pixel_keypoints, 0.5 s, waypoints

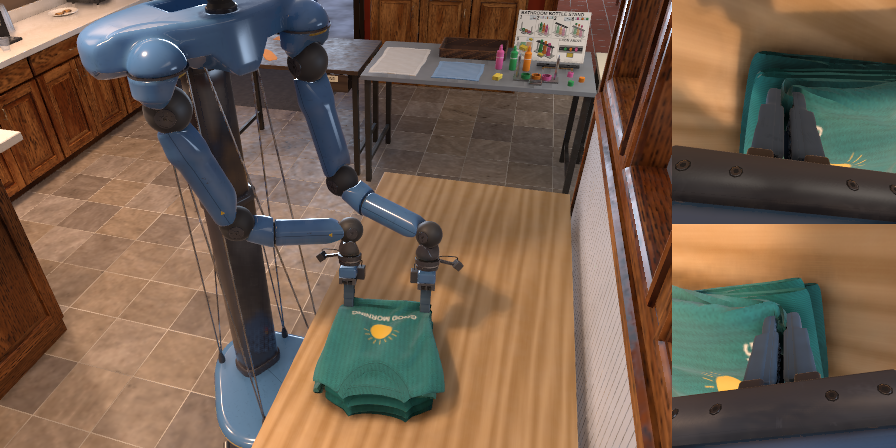R 39 230 1651, 0 95 30, 16 -30 94, 8. L 260 242 1617, 0 95 30, -17 29 -94, 9. Base. Camera 2034, -4 -81 -58

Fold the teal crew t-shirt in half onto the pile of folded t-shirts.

R513555500511616494514602511 L589562499587625494587611511 B500500500
